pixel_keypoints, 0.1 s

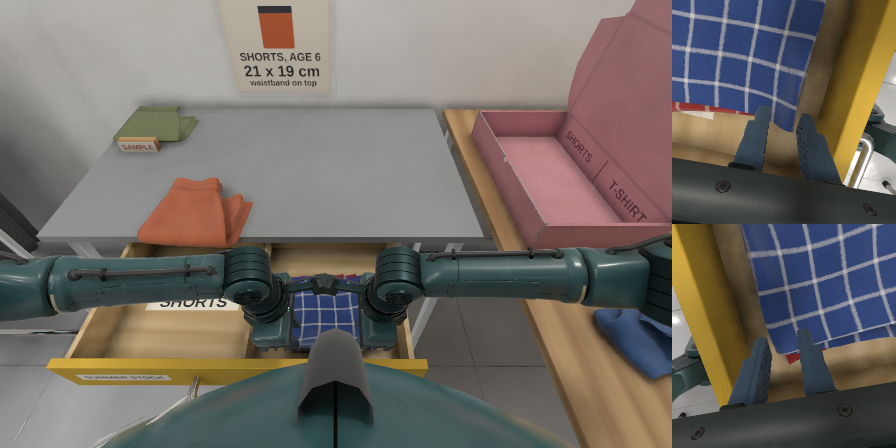R 46 196 586, -17 62 77, 0 -78 63, 25. L -77 196 583, 19 62 76, 1 77 -63, 25. Base. Head 0 48. Camera 1317, 0 -67 -74

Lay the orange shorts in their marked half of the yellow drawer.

R544613478525674484524637484 L432614477455675483456638483
